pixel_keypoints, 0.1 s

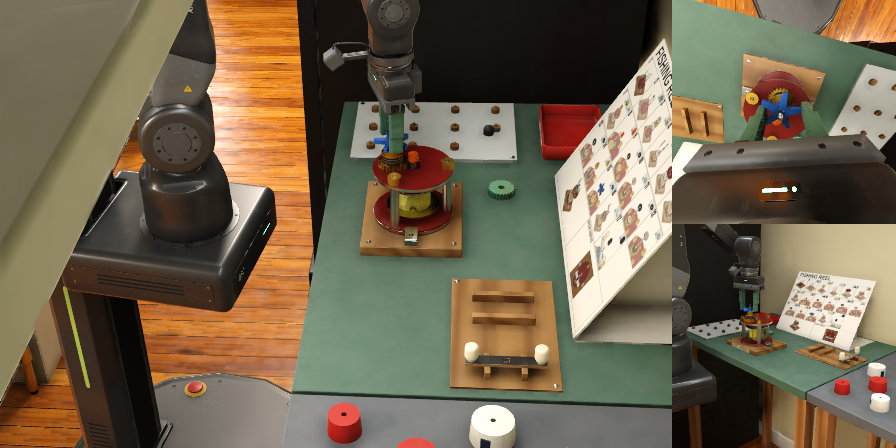R 87 -137 1715, 4 81 58, -21 -56 80, 48. Base. Camera 1041, -4 -81 -58

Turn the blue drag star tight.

R554265501550382503560354498 B500500500
